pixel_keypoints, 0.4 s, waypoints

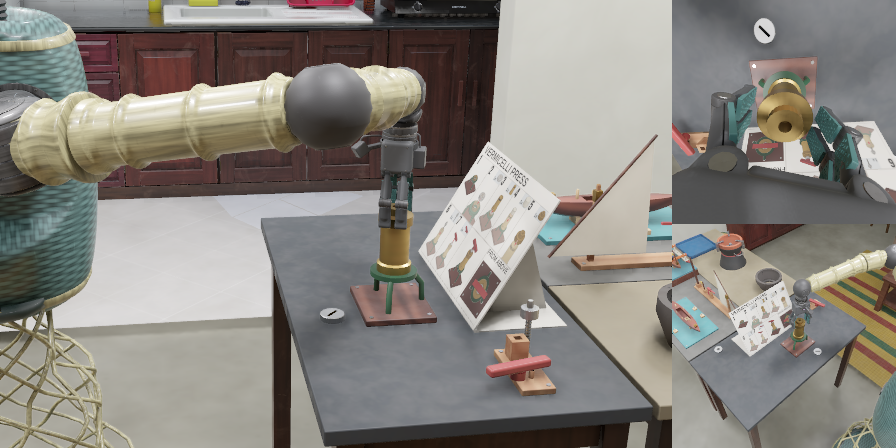R 111 -19 1817, -3 94 34, 18 -33 93, 77. Camera 791, 2 -94 -34

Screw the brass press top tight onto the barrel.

R561391500575494505542472495
